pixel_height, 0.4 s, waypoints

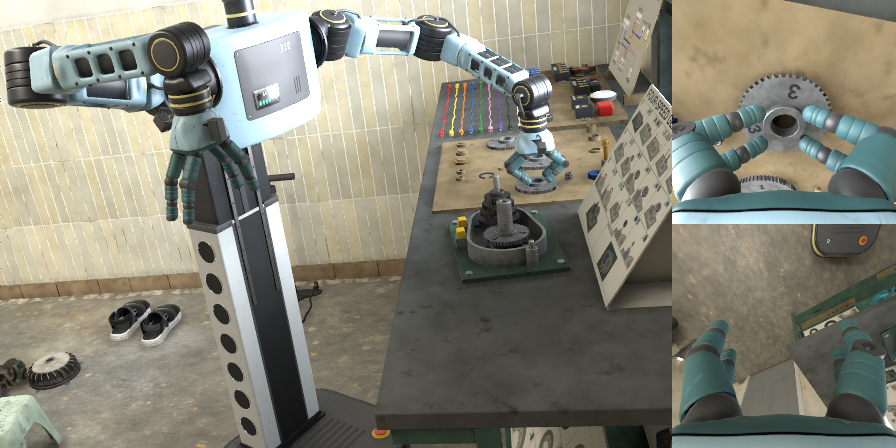R -242 362 1071, 0 100 0, 63 0 77, 112, tips 19 -66 131, 19 66 131, -19 66 131, -19 -66 131. L 373 660 1697, 0 100 0, -100 0 4, 32, tips 19 24 109, 19 -24 109, -19 -24 109, -19 24 109. Base. Camera 677, -6 37 93, 99 16 0

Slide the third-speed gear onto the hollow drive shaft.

R212196314 L536186008500500500501t500500500i500500500m500500500r500500500 B500500500
